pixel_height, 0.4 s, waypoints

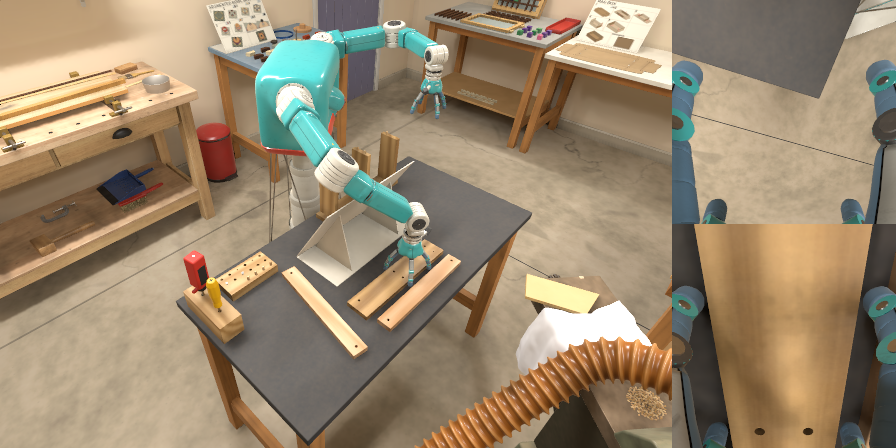R 242 1013 972, 0 100 0, 0 0 -100, 126, tips 0 -72 123, 71 0 123, 0 72 123, -72 0 123. L 382 760 1618, 1 100 -1, -95 0 -32, 126, tips 0 73 123, 73 0 123, 0 -73 123, -73 0 123. Base. Camera 1033, 0 65 76, 100 -1 0

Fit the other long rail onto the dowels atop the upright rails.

R406266018500500500489t500507500i491500500m500492500r508500500 L428108273t500500500i500500500m500500500r500500500
